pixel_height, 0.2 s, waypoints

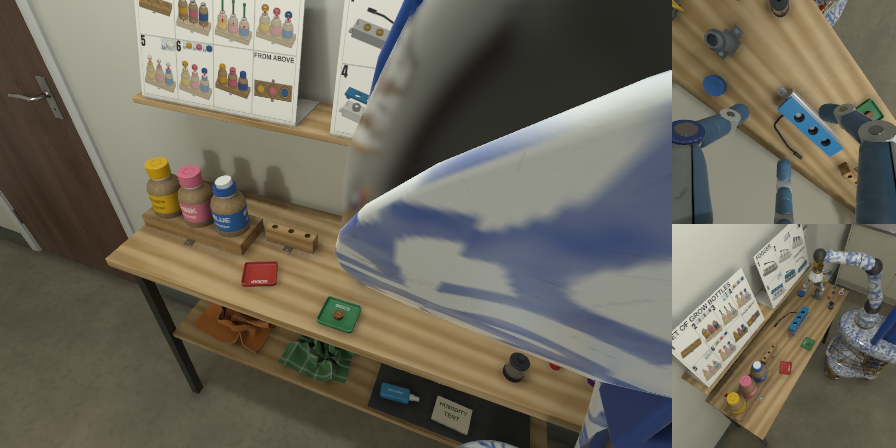R 281 506 546, 1 100 1, -99 1 11, 82, tips 0 -49 146, 42 25 147, -43 24 146. Base. Camera 747, 0 66 75, 100 0 0

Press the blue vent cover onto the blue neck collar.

R481233241500499500499i500500500m500500500 B500479500
